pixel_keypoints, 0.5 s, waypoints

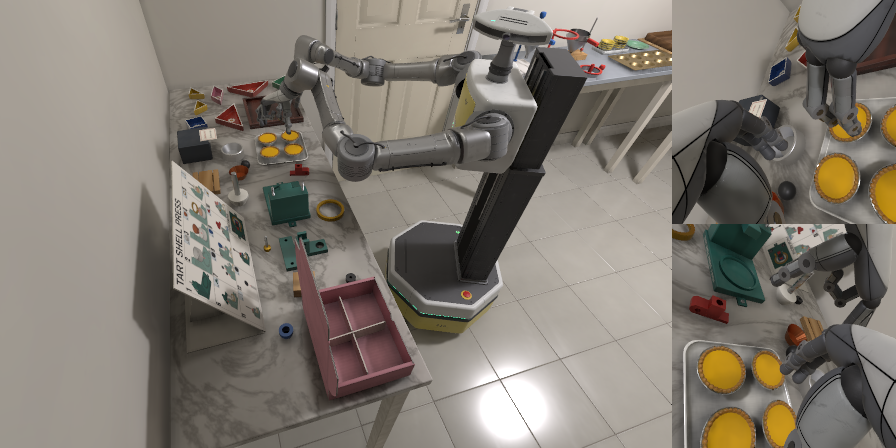R -175 -431 1425, -18 62 76, -47 63 -62, 94, tips 10 -4 134, 26 106 136, 7 106 135, -11 44 71. L -211 -348 1315, -9 79 61, 88 35 -32, 94, tips 10 4 134, 26 -106 136, 7 -106 135, -11 -44 71. Base. Camera 1680, 3 -69 -73

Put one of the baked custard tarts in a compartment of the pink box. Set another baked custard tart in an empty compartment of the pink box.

R456302519461332520444354516t500500500i500501500m500501500r500500500 L432318546445373544418359543t500500500m500499500r500500499 B500500500
